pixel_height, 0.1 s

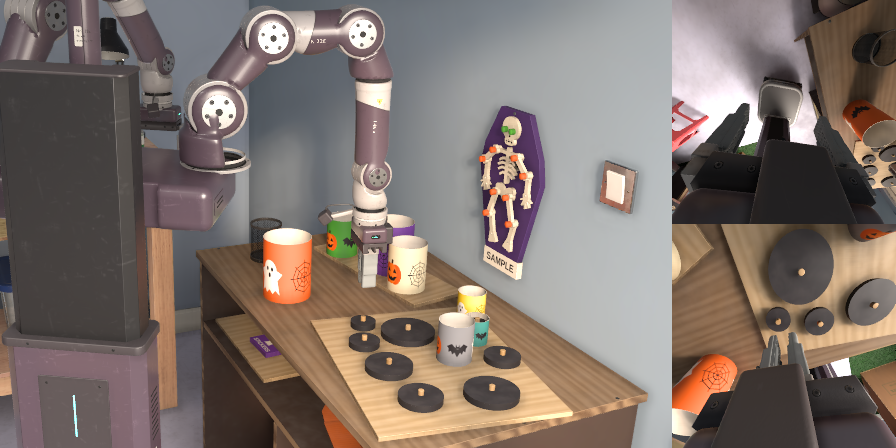R 85 688 1636, 0 100 0, 24 0 -97, 15. L -384 533 1931, 0 100 0, 100 0 -10, 94. Base. Camera 807, 1 33 94, 100 -3 0

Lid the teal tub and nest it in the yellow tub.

R365292087500498500500 L159158274 B500500500
